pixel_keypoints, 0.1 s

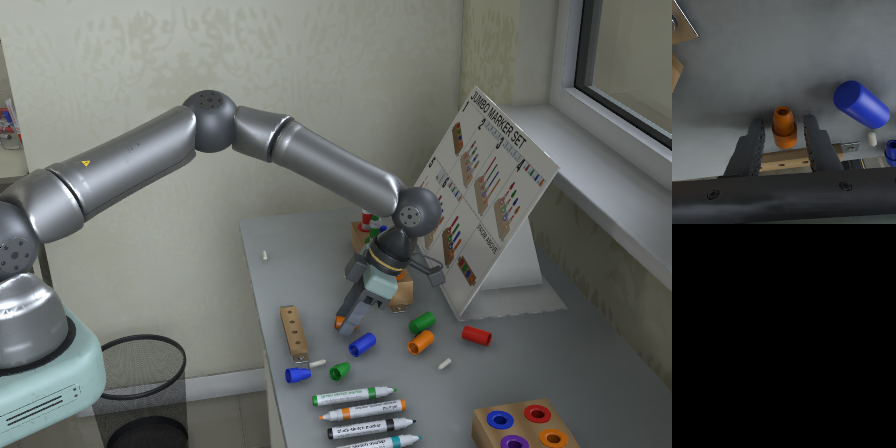R 15 158 1328, -48 79 38, 5 45 -89, 35. Base. Camera 763, -2 -89 -46

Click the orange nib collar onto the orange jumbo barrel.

R545558500508638488508648512 B500500500
